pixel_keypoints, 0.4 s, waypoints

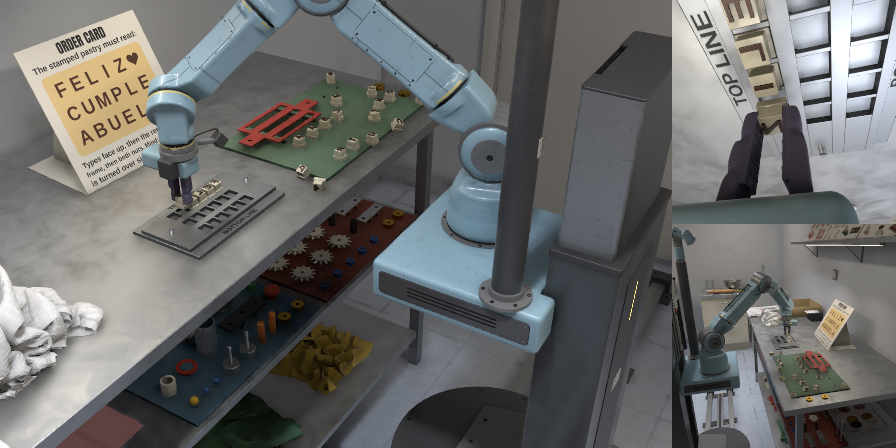R -281 -51 1622, 2 84 55, 85 28 -46, 17. Base. Camera 1739, -1 -84 -55

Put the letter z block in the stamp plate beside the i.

R341376501343457501355464503
